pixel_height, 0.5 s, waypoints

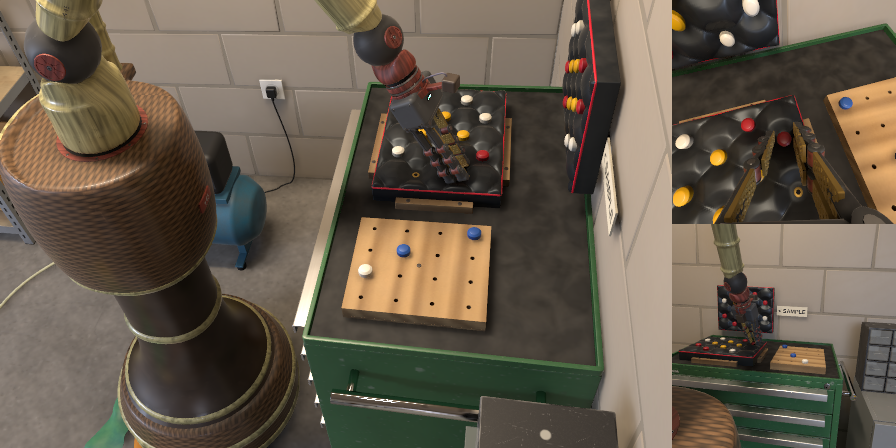R 128 859 901, 45 87 -20, -40 0 -91, 30. Camera 899, -8 74 67, 99 11 0

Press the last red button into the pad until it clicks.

R463156059500500500485
